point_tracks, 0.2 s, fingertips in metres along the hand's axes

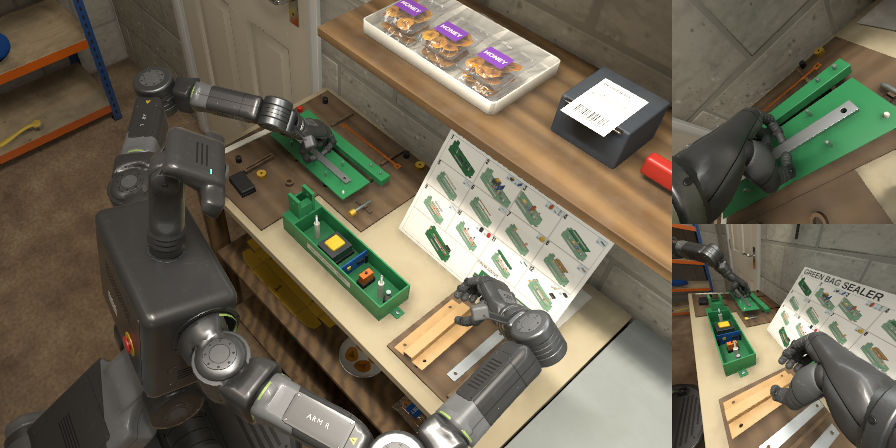R 241 160 1226, -46 37 81, 17 -86 48, 35, tips 15 22 124, 21 72 125, 4 72 125, -12 73 122, -28 74 109. L -45 -171 1638, 2 63 78, -77 51 -39, 6, tips 18 -32 107, 20 -60 109, 6 -45 63, -10 -43 56, -22 -42 51. Base. Camera 2000, 0 -63 -77
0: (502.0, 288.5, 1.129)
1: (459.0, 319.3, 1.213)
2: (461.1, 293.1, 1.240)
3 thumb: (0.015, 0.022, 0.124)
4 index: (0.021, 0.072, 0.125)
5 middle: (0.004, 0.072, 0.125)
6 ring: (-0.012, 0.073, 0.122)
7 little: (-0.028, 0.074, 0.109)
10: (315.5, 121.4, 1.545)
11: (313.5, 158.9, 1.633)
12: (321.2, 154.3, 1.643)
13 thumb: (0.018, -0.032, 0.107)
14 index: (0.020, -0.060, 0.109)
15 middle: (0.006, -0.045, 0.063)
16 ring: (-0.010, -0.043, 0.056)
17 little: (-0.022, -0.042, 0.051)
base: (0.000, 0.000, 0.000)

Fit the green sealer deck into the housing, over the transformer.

0: (501.9, 288.5, 1.129)
1: (458.9, 319.4, 1.213)
2: (461.0, 293.1, 1.240)
10: (315.8, 121.1, 1.540)
11: (314.6, 158.2, 1.629)
12: (320.7, 154.6, 1.637)
13 thumb: (0.019, -0.046, 0.098)
14 index: (0.021, -0.044, 0.099)
15 middle: (0.006, -0.045, 0.062)
16 ring: (-0.010, -0.044, 0.056)
